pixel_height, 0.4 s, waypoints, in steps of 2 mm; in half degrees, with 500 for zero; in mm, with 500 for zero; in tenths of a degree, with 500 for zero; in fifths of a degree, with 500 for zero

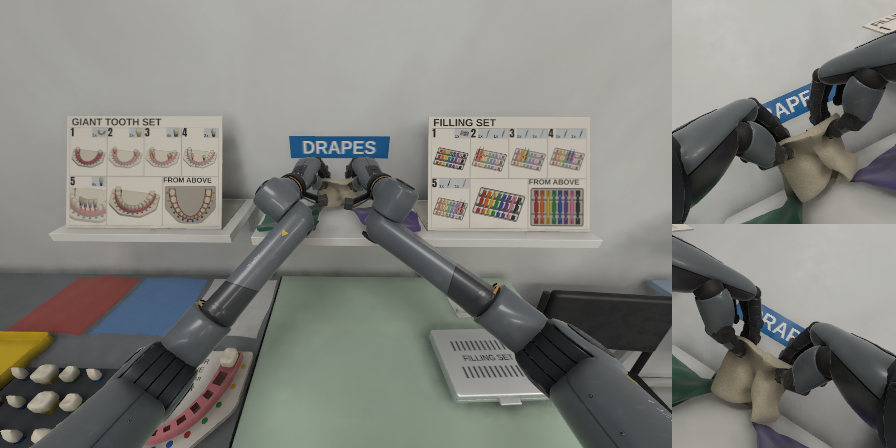R 43 242 655, -26 63 73, -11 -77 62, 0, tips 17 41 122, 25 58 124, 6 56 123, -14 43 57. L -32 240 658, 36 61 71, -5 77 -63, 0, tips 17 -39 124, 24 -56 125, 6 -54 124, -14 -43 57. Base. Head 0 30. Camera 1453, 0 50 87, 100 0 0

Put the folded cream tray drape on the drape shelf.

R351199587493500500500t501511496i499492497m500495497r500499500 L323198588493500501500t500490497i500506498m500505498r500500500 B500500500
